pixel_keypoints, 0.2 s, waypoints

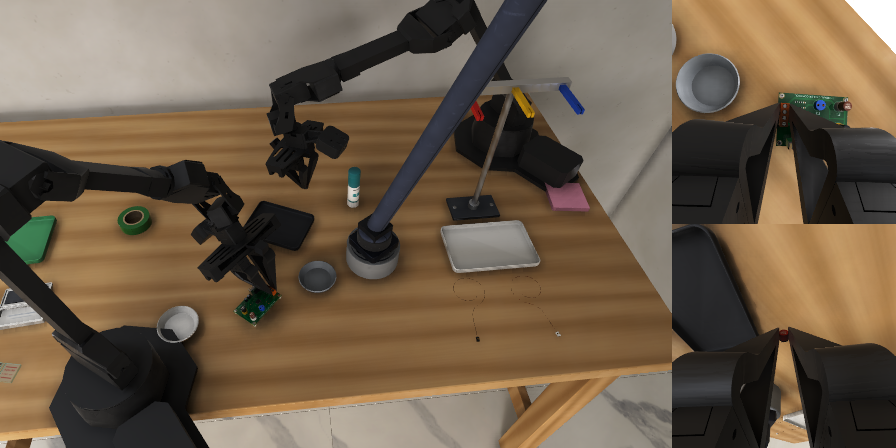R -63 -84 956, 16 70 69, 48 -67 57, 8. L -116 108 800, 42 81 41, -60 59 -53, 8. Camera 726, 1 -65 -76

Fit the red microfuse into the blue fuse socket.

R457344476460427477465419475 L390482518426570511434558508
